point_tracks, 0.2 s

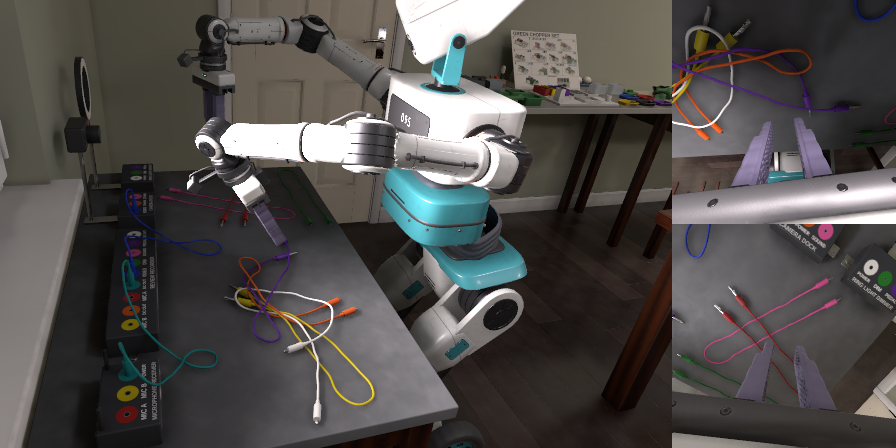R -323 -244 1332, -9 87 48, -68 -40 61, 30. L -132 22 1093, 35 70 62, -44 -46 77, 30. Base. Camera 1370, 9 -88 -47
0: (212.5, 86.0, 1.274)
1: (218.6, 134.1, 1.317)
2: (208.7, 128.7, 1.347)
10: (249.4, 192.3, 1.019)
11: (270.8, 227.8, 1.112)
12: (278.6, 238.6, 1.073)
base: (0.000, 0.000, 0.000)

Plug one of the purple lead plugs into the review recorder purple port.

0: (212.5, 86.0, 1.274)
1: (218.7, 134.1, 1.316)
2: (208.7, 128.7, 1.347)
10: (251.2, 196.3, 1.060)
11: (273.8, 227.0, 1.157)
12: (282.8, 237.1, 1.120)
